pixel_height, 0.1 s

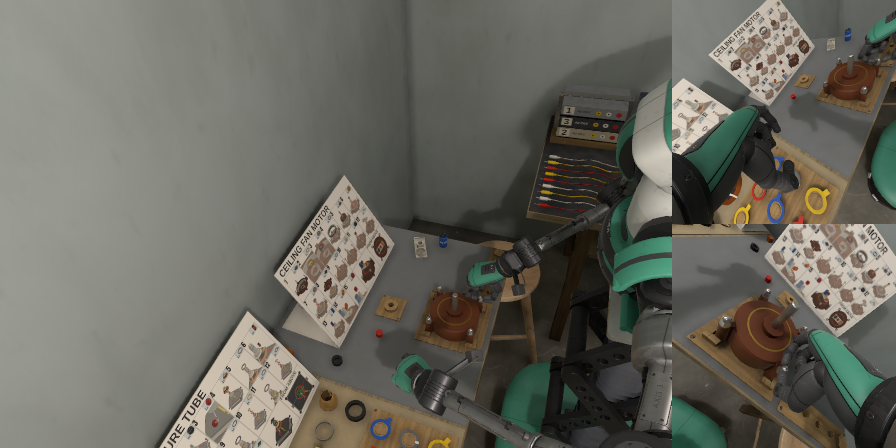R 245 1176 850, 1 100 0, -97 1 26, 2, tips 18 34 106, 21 59 108, 6 43 66, -9 40 59, -22 40 53. L 55 1047 539, 16 98 9, 52 -1 -85, 31, tips 16 -15 107, 16 -78 108, 6 -44 75, -10 -40 66, -22 -39 59. Base. Camera 1235, -9 70 71, 99 13 0

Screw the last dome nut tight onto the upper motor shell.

R479298059499444500502t500499500i500502500m500500500r500500500l500500500 L423384188500500500501t500500501i500500501m499500500r500500500l500500500 B500500500
